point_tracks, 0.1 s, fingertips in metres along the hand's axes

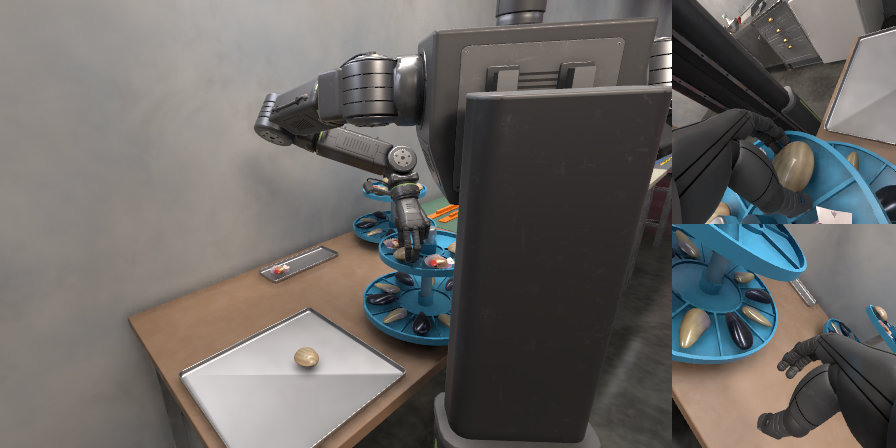R 426 73 977, 5 93 36, -87 -14 48, 49, tips 13 9 104, 20 70 105, 5 70 105, -8 34 55, -18 33 50. L 157 62 830, 5 93 36, -14 -35 93, 54, tips 12 -5 105, 20 -72 105, 5 -71 105, -8 -34 49, -18 -34 44. Base. Camera 566, -5 -93 -35
0: (502.4, 207.3, 0.935)
1: (511.5, 253.0, 0.961)
2: (483.3, 248.4, 0.994)
3 thumb: (0.013, 0.009, 0.104)
4 index: (0.020, 0.070, 0.105)
5 middle: (0.005, 0.070, 0.105)
6 ring: (-0.008, 0.034, 0.055)
7 little: (-0.018, 0.033, 0.050)
10: (406.3, 199.3, 0.787)
11: (400.3, 244.2, 0.864)
12: (410.8, 258.0, 0.795)
13 thumb: (0.012, -0.005, 0.105)
14 index: (0.020, -0.072, 0.105)
15 middle: (0.005, -0.071, 0.105)
16 ring: (-0.008, -0.034, 0.049)
17 little: (-0.018, -0.034, 0.044)
base: (0.000, 0.000, 0.000)

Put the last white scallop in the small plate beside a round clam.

0: (502.5, 207.3, 0.935)
1: (511.6, 253.0, 0.961)
2: (483.3, 248.4, 0.994)
10: (404.7, 187.2, 0.781)
11: (397.6, 233.8, 0.857)
12: (410.5, 246.3, 0.790)
13 thumb: (0.012, -0.006, 0.105)
15 middle: (0.005, -0.072, 0.105)
16 ring: (-0.008, -0.034, 0.054)
17 little: (-0.018, -0.034, 0.047)
